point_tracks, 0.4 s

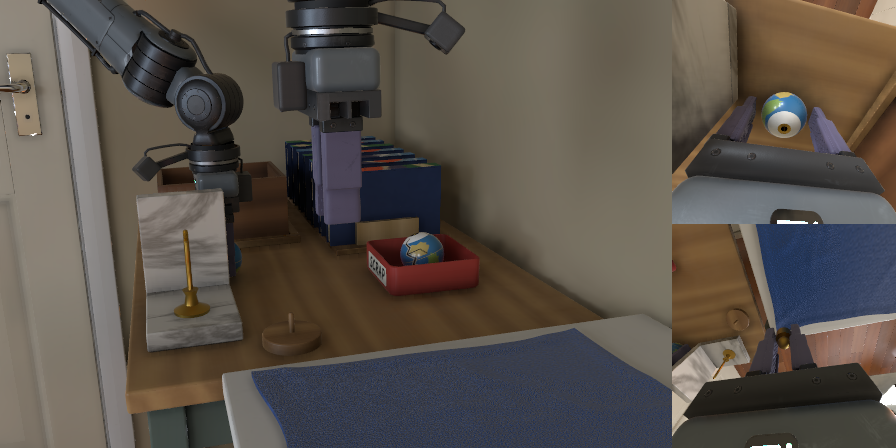R 1 -17 551, 3 96 26, 23 25 -94, 21. L -156 46 913, 2 96 26, -26 -25 93, 75. Base. Camera 312, -2 -96 -27
0: (331.8, 50.8, 0.519)
1: (330.7, 197.3, 0.570)
2: (342.5, 208.4, 0.532)
10: (213.5, 169.6, 0.881)
11: (216.2, 247.2, 0.957)
12: (223.6, 268.0, 0.869)
base: (0.000, 0.000, 0.000)

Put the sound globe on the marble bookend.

0: (332.0, 50.3, 0.519)
1: (333.7, 199.5, 0.560)
2: (339.5, 205.0, 0.542)
10: (213.6, 172.5, 0.883)
11: (217.5, 252.8, 0.945)
12: (222.5, 267.3, 0.884)
